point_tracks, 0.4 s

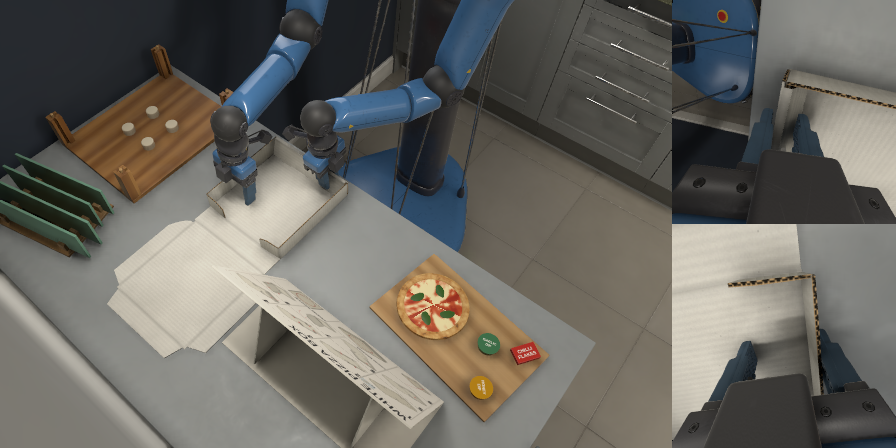R -236 -81 1378, -5 58 81, -77 -53 34, 66. L -18 -111 1377, 9 49 87, -64 70 -33, 25. Base. Camera 1109, -1 -56 -83
0: (232.9, 156.0, 1.281)
1: (250.5, 198.9, 1.364)
2: (225.1, 180.6, 1.393)
10: (322.5, 147.4, 1.273)
11: (321.6, 183.6, 1.370)
12: (333.6, 171.0, 1.385)
base: (0.000, 0.000, 0.000)

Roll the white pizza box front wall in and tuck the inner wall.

0: (235.0, 159.0, 1.291)
1: (252.1, 200.5, 1.376)
2: (226.6, 182.1, 1.404)
10: (324.0, 146.6, 1.277)
11: (325.6, 179.5, 1.377)
12: (330.9, 174.1, 1.384)
